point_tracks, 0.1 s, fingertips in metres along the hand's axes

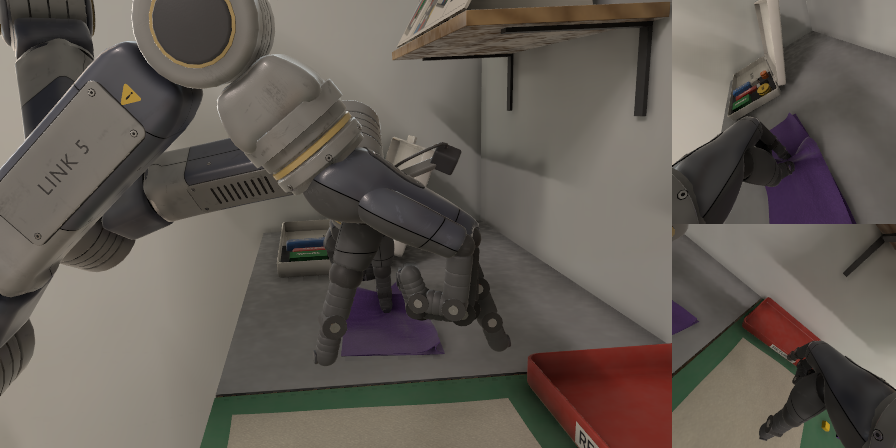R 52 80 375, 5 97 22, 100 -7 5, 72, tips 15 -12 123, 15 106 124, 6 44 74, -10 40 66, -21 39 60. L 60 93 695, 22 95 23, 11 21 -97, 0, tips 15 -38 125, 17 -52 126, 7 -43 65, -10 -41 58, -22 -41 53. Base. Camera 274, -5 -97 -22
0: (408.2, 163.9, 0.349)
1: (344.6, 345.9, 0.372)
2: (479.3, 335.3, 0.377)
3 thumb: (0.015, -0.012, 0.123)
4 index: (0.015, 0.106, 0.124)
5 middle: (0.006, 0.044, 0.074)
6 ring: (-0.010, 0.040, 0.066)
7 little: (-0.021, 0.039, 0.060)
10: (362.7, 206.1, 0.667)
11: (384.1, 300.2, 0.685)
12: (381.1, 294.7, 0.705)
13 thumb: (0.015, -0.038, 0.125)
14 index: (0.017, -0.052, 0.126)
15 middle: (0.007, -0.043, 0.065)
16 ring: (-0.010, -0.041, 0.058)
17 little: (-0.022, -0.041, 0.053)
base: (0.000, 0.000, 0.000)

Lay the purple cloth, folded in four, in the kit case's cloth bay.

0: (408.4, 163.6, 0.348)
1: (344.9, 346.1, 0.372)
2: (479.5, 335.4, 0.377)
10: (361.5, 187.0, 0.662)
11: (383.2, 282.3, 0.680)
12: (380.1, 277.2, 0.700)
13 thumb: (0.017, -0.061, 0.115)
14 index: (0.021, -0.031, 0.116)
15 middle: (0.007, -0.044, 0.063)
16 ring: (-0.010, -0.042, 0.056)
17 little: (-0.022, -0.042, 0.051)
